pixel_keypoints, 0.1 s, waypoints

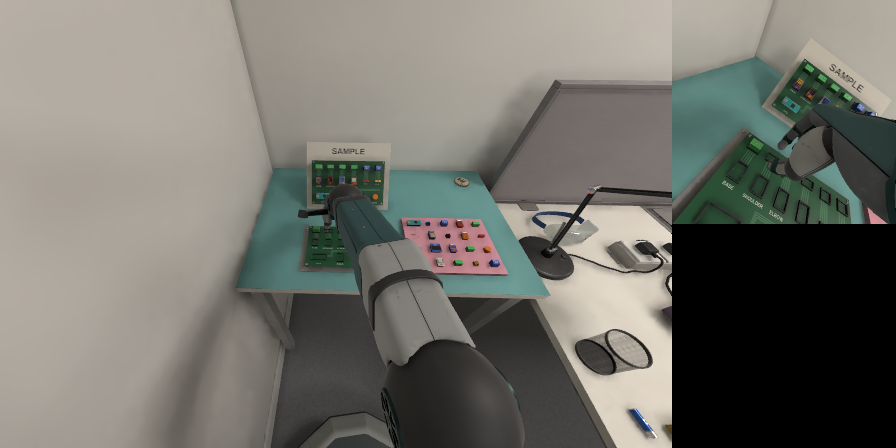R -28 -1 709, -17 64 75, 3 -76 65, 10, tips 15 30 124, 15 64 126, 7 44 75. Base. Head 83 49. Camera 605, 0 -65 -76

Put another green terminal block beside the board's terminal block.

R496455500489506496490491504t500499499i500501500m500500500 B546500500 E500500
